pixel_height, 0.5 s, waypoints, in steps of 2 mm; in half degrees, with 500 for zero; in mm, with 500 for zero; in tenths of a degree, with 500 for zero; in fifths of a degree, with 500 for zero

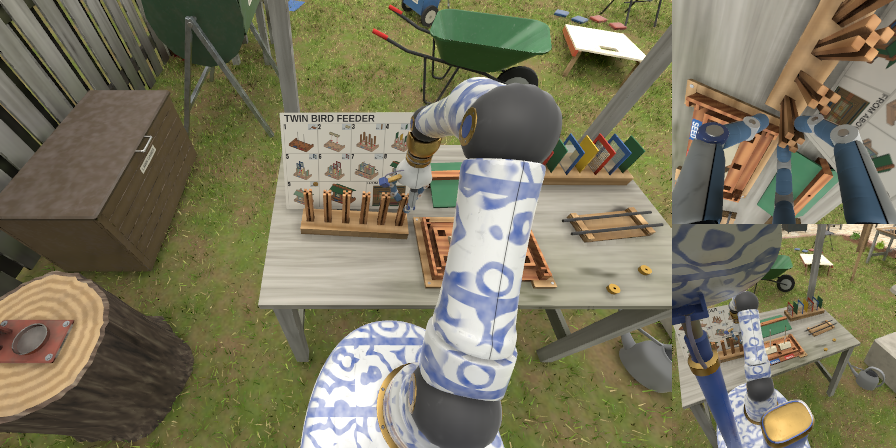R 195 645 549, 0 100 1, 6 -1 100, 32, tips 0 -28 147, 19 11 147, -19 11 147. Base. Head 0 54. Camera 1593, 0 81 59, 100 0 0

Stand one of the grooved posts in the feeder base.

R405200474500500500480t500499500i490495498m511495496 B500500500 E500500
